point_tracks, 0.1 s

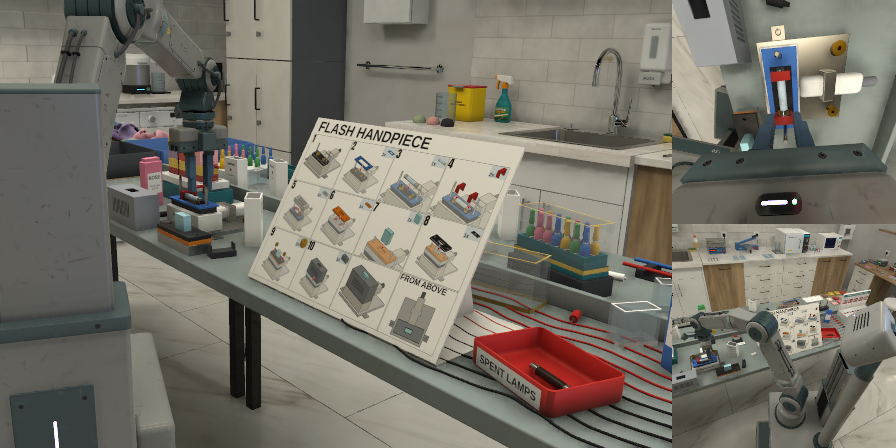R -283 -81 1404, -3 97 25, 76 -14 64, 25. Base. Camera 384, 2 -97 -25
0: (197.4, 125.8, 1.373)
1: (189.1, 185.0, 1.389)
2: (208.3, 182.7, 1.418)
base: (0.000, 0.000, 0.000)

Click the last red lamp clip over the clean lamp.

0: (197.7, 126.3, 1.374)
1: (192.0, 185.2, 1.393)
2: (206.1, 183.4, 1.414)
